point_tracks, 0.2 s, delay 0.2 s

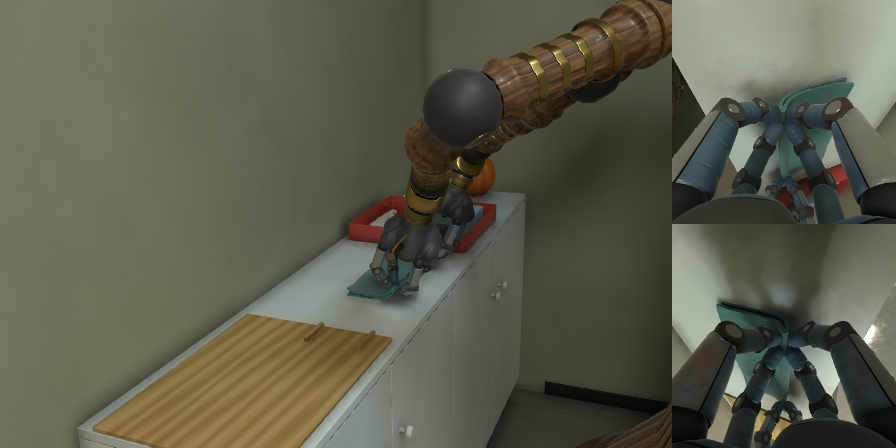R 218 72 1771, -37 90 22, 36 36 -86, 12, tips 0 -17 177, 18 2 176, 1 14 176, -13 0 178. L 132 128 1596, -18 78 60, -95 3 -32, 10, tips 0 18 178, 18 -1 176, 1 -12 177, -14 1 177. Base. Camera 1391, -4 -96 -29
0: (445.9, 207.7, 1.745)
1: (422.6, 250.3, 1.785)
2: (428.7, 255.6, 1.758)
3: (0.000, -0.017, 0.177)
4: (0.018, 0.002, 0.176)
5: (0.001, 0.014, 0.176)
6: (-0.013, 0.000, 0.178)
10: (409.5, 239.9, 1.524)
11: (389.5, 282.6, 1.592)
12: (402.3, 281.9, 1.601)
13: (0.000, 0.018, 0.178)
14: (0.018, -0.001, 0.176)
15: (0.001, -0.012, 0.177)
16: (-0.014, 0.001, 0.177)
base: (0.000, 0.000, 0.000)

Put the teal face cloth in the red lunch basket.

0: (444.5, 206.8, 1.743)
1: (418.2, 246.3, 1.806)
2: (433.6, 259.2, 1.736)
3: (0.000, -0.040, 0.179)
4: (0.040, 0.000, 0.179)
5: (0.000, 0.040, 0.178)
6: (-0.040, 0.000, 0.179)
10: (408.8, 238.4, 1.526)
11: (379.2, 283.1, 1.583)
12: (413.7, 280.7, 1.609)
13: (0.000, 0.041, 0.179)
14: (0.040, 0.000, 0.179)
15: (0.000, -0.040, 0.179)
16: (-0.041, 0.000, 0.179)
